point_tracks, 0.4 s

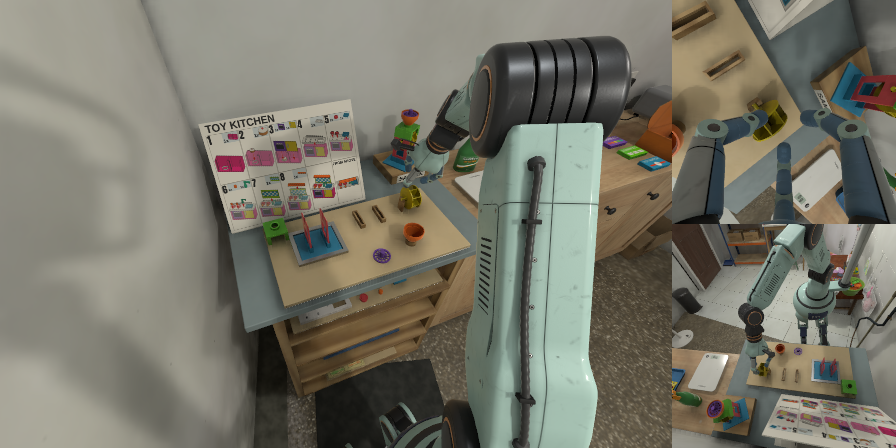R 219 -132 832, -13 37 92, 65 -66 36, 43, tips 0 -30 147, 26 15 147, -26 15 146. Camera 634, 0 -69 -72
0: (430.9, 151.0, 0.722)
1: (406.1, 183.1, 0.821)
2: (418.7, 169.5, 0.844)
3: (0.000, -0.030, 0.147)
4: (0.026, 0.015, 0.147)
5: (-0.026, 0.015, 0.146)

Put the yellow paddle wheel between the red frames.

0: (428.8, 160.5, 0.741)
1: (404.3, 190.8, 0.839)
2: (416.4, 177.3, 0.863)
5: (-0.026, 0.015, 0.147)
